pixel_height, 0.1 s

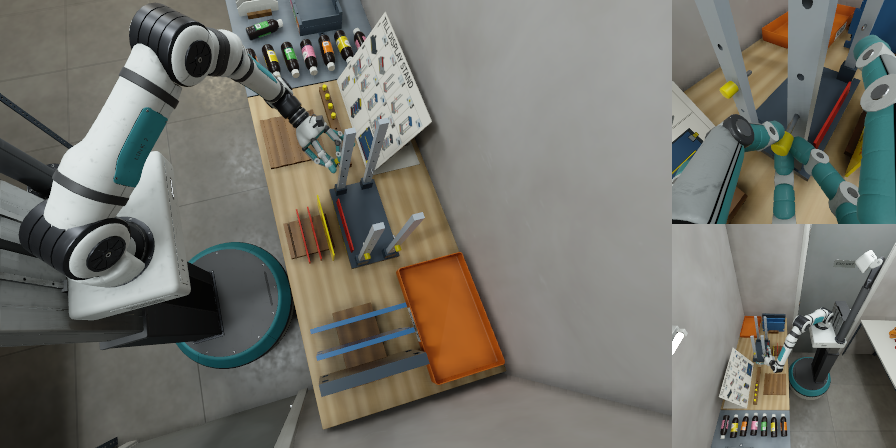R 28 873 484, 67 44 -59, -66 73 -20, 9, tips 0 -13 146, 89 -29 145, 7 10 147, -7 10 146, -89 -29 145. Base. Camera 1026, 3 95 31, 100 -3 0

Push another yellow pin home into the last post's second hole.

R337161147500500500502t500527480i501499499m486476481r514480483l500500500
